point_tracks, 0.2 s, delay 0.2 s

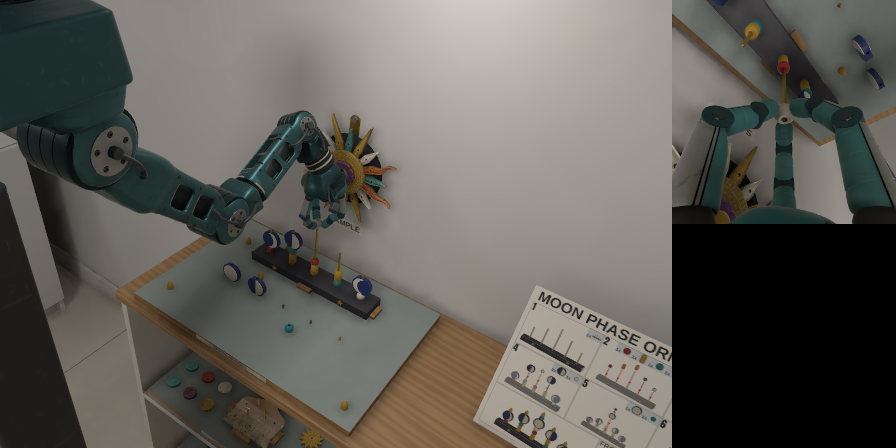R -40 -7 1286, -12 73 68, -96 -27 11, 14, tips 0 -15 152, 13 8 152, -14 8 151. Base. Camera 952, 8 -81 -58
0: (323.3, 179.2, 1.205)
1: (324.7, 221.9, 1.284)
2: (310.4, 217.8, 1.288)
3: (0.000, -0.015, 0.152)
4: (0.013, 0.008, 0.152)
5: (-0.014, 0.008, 0.151)
base: (0.000, 0.000, 0.000)

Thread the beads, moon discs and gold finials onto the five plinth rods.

0: (322.6, 183.8, 1.211)
1: (321.1, 225.2, 1.291)
2: (312.7, 222.8, 1.293)
3: (0.000, -0.003, 0.146)
4: (-0.001, -0.001, 0.143)
5: (-0.001, 0.000, 0.144)
